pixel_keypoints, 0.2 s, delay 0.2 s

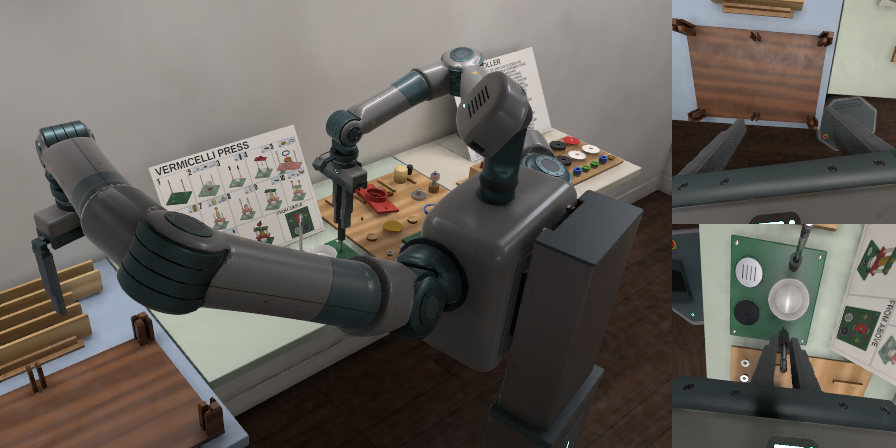R 16 -9 1756, -2 83 55, -61 -45 65, 19. L -402 103 1157, -2 83 56, 64 -41 65, 128. Base. Camera 1080, 3 -83 -56

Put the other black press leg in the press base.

R506455514508518515500510512 L249502500 B500500500
